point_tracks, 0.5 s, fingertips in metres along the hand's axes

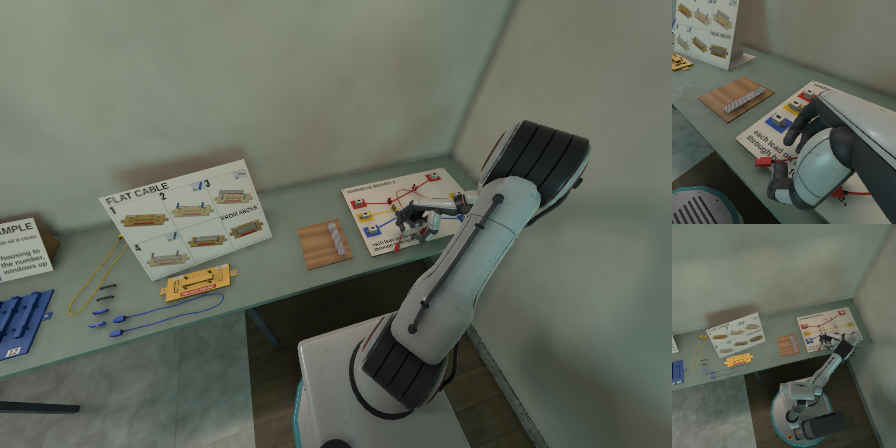R 251 41 877, -41 80 44, -65 -60 47, 15, tips 24 40 155, 25 92 157, 9 62 105, -14 57 94, -30 56 84. Base. Camera 1580, 0 -62 -78
0: (425.2, 206.7, 0.824)
1: (409.8, 237.7, 0.869)
2: (401.9, 231.5, 0.886)
3 thumb: (0.024, 0.040, 0.155)
4 index: (0.025, 0.092, 0.157)
5 middle: (0.009, 0.062, 0.105)
6 ring: (-0.014, 0.057, 0.094)
7 little: (-0.030, 0.056, 0.084)
base: (0.000, 0.000, 0.000)

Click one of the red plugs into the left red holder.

0: (414.7, 212.8, 0.844)
1: (404.7, 244.6, 0.885)
2: (395.8, 239.8, 0.898)
4 index: (0.025, 0.092, 0.156)
6 ring: (-0.014, 0.058, 0.093)
